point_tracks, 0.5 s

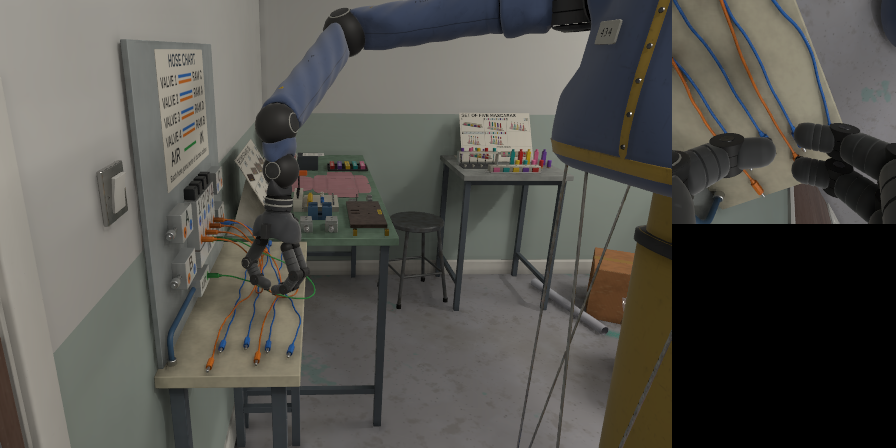R -139 145 1132, -9 98 17, 89 16 -43, 13, tips 0 -18 158, 15 17 160, -15 17 160. Base. Camera 606, 1 -95 -32
0: (275.3, 235.6, 1.111)
1: (265.3, 287.5, 1.139)
2: (277.8, 290.7, 1.125)
3: (0.000, -0.018, 0.158)
4: (0.015, 0.017, 0.160)
5: (-0.015, 0.017, 0.160)
base: (0.000, 0.000, 0.000)

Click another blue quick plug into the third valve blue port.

0: (289.8, 277.3, 1.079)
1: (280.9, 331.5, 1.099)
2: (296.2, 332.9, 1.094)
4: (0.015, 0.018, 0.160)
